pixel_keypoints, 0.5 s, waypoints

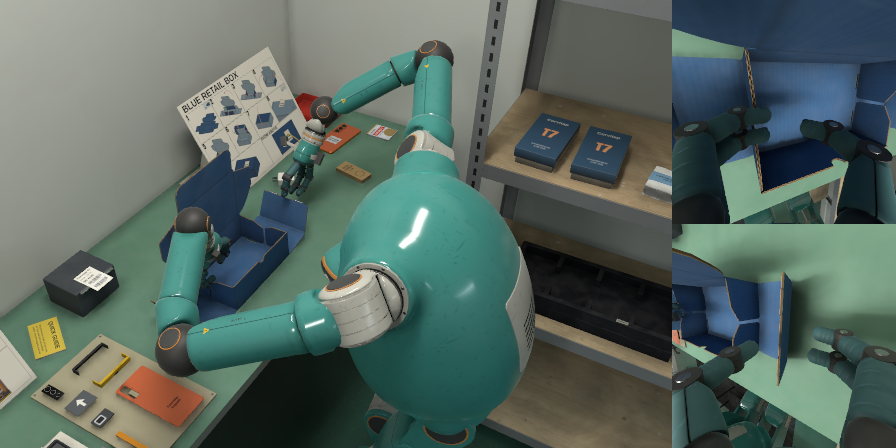R -121 -81 1854, -39 88 25, 34 -12 93, 54, tips 0 -36 137, 12 38 142, -12 32 135. L -284 108 1661, 4 46 89, 53 -76 37, 29, tips 0 25 130, 12 -20 131, -12 -22 130. Base. Camera 1201, -1 -78 -63

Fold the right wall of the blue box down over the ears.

R471397508450460511458458502t500505497i500489488m500495494 L368542505387559506372589503t500501500i500484504m500492503
